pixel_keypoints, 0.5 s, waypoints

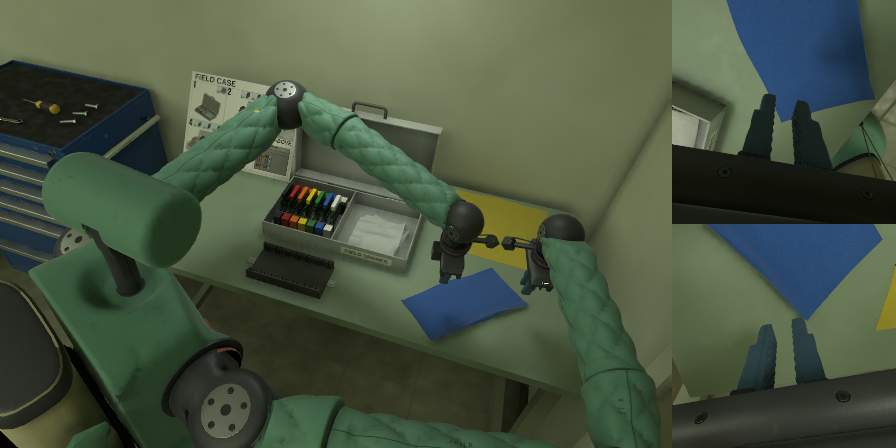R 462 151 1120, -2 62 79, 16 -77 61, 16. L 267 126 1138, 0 62 78, -16 77 -61, 17. Base. Camera 1835, 3 -73 -68

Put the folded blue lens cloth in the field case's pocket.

R680543509661597501668584499 L620496557609553544617541542 B500500500
